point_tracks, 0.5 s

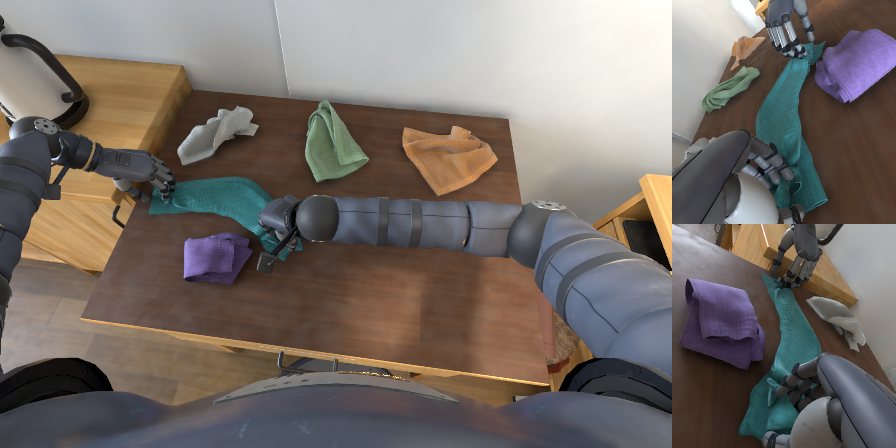R -114 30 697, -2 46 89, -74 -60 30, 38, tips 15 20 125, 22 73 126, 4 73 125, -13 73 122, -28 76 109. L -408 -65 745, 2 47 88, -98 18 -7, 28, tips 16 -23 124, 21 -64 125, 4 -69 125, -13 -69 121, -28 -70 109. Base. Head 0 62. Camera 1456, 0 -47 -88
0: (272.4, 208.7, 0.591)
1: (290.7, 245.5, 0.688)
2: (271.7, 228.8, 0.706)
3: (0.015, 0.020, 0.125)
4: (0.022, 0.073, 0.126)
5: (0.004, 0.073, 0.125)
6: (-0.013, 0.073, 0.122)
7: (-0.028, 0.076, 0.109)
10: (123.8, 161.1, 0.639)
11: (144.0, 196.4, 0.743)
12: (165.8, 192.7, 0.747)
13: (0.016, -0.023, 0.124)
14: (0.021, -0.064, 0.125)
15: (0.004, -0.069, 0.125)
16: (-0.013, -0.069, 0.121)
17: (-0.028, -0.070, 0.109)
base: (0.000, 0.000, 0.000)
head: (0.000, 1.082)

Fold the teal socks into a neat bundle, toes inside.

0: (273.5, 207.7, 0.591)
1: (292.0, 245.0, 0.688)
2: (272.3, 227.7, 0.706)
3: (0.015, 0.019, 0.124)
4: (0.021, 0.074, 0.125)
5: (0.004, 0.075, 0.126)
6: (-0.013, 0.074, 0.121)
7: (-0.027, 0.077, 0.109)
10: (120.2, 159.1, 0.632)
11: (140.8, 195.1, 0.737)
12: (163.5, 191.3, 0.740)
13: (0.015, -0.025, 0.124)
14: (0.021, -0.069, 0.125)
15: (0.004, -0.070, 0.125)
16: (-0.013, -0.069, 0.122)
17: (-0.028, -0.072, 0.109)
